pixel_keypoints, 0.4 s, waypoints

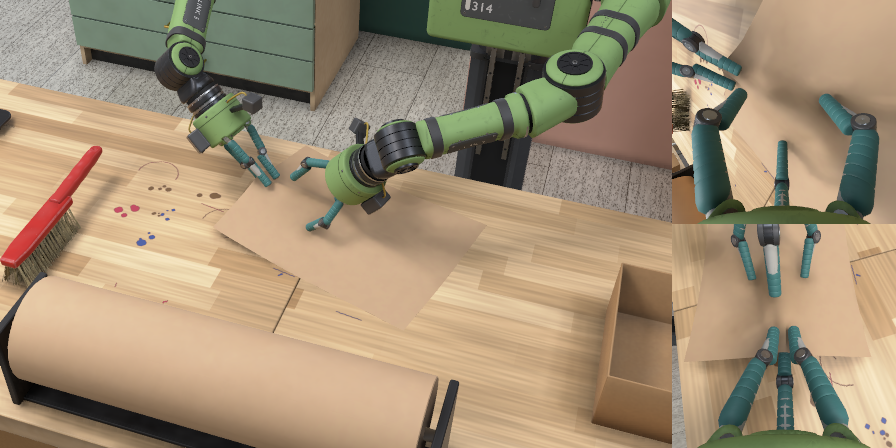R -115 -77 1538, 61 78 16, -18 33 -93, 13. L -35 -37 1518, -56 33 76, 78 -9 62, 91. Camera 1021, 2 -74 -67

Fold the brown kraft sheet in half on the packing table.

R388340496436423495432429498 L581416476554454474512461482
